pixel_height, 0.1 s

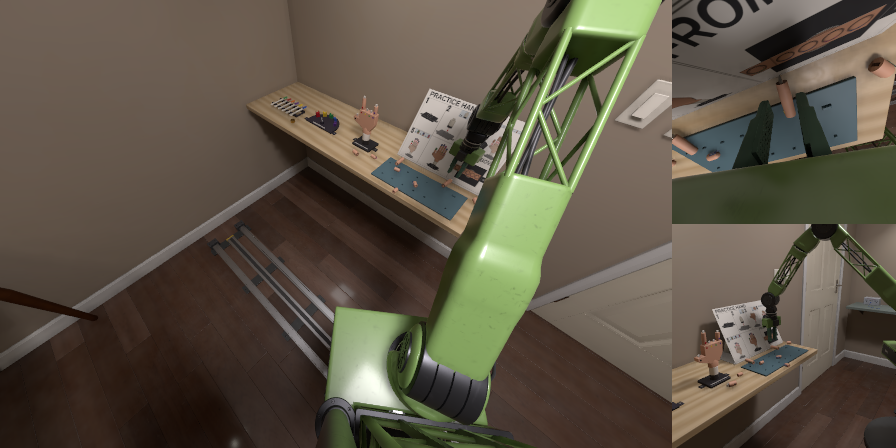R 508 669 734, -4 100 -4, 63 -1 -77, 30. Base. Camera 725, 0 82 58, 100 0 0

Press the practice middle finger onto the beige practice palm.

R451175047500499501500 B500500500
